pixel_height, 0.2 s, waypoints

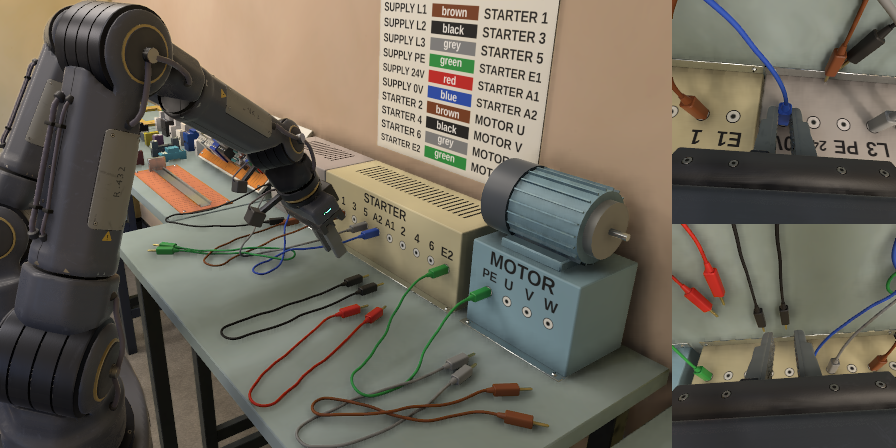R -6 438 940, 39 88 27, -58 0 82, 21. L -62 447 1204, 53 77 34, -55 0 84, 12. Base. Camera 526, 0 39 92, 100 0 0

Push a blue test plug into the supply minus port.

R336251075501500499500 L306197079500501500510 B500500500
